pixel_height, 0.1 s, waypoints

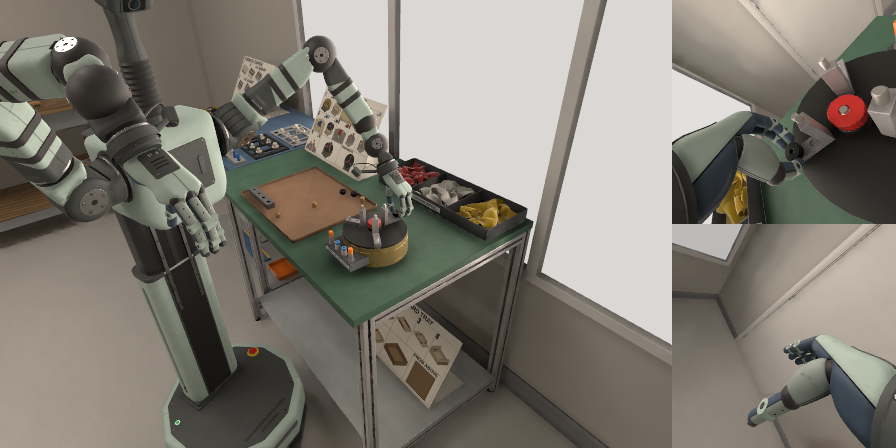R -214 304 475, 0 100 0, 81 0 -59, 81, tips 13 -10 103, 18 89 104, 3 89 105, -11 90 102. L 133 654 1060, 1 100 0, -62 0 78, 25, tips 14 -20 103, 21 -57 105, 5 -59 105, -9 -36 47. Base. Camera 762, -4 54 84, 100 7 0

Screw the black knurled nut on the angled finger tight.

R193230458500500500500 L396211108500500500497t502497499i500500500m500500500r500501500 B500500499
